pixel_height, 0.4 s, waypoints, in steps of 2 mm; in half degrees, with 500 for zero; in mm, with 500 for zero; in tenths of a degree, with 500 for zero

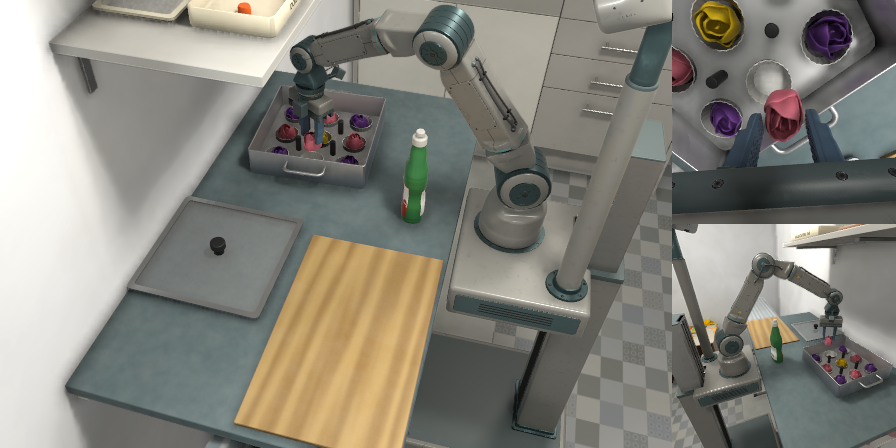R -64 1016 1341, 0 100 -1, 70 0 -72, 40. Base. Camera 2118, 0 70 71, 100 0 0

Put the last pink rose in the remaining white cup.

R309128551501500500499 B500500500
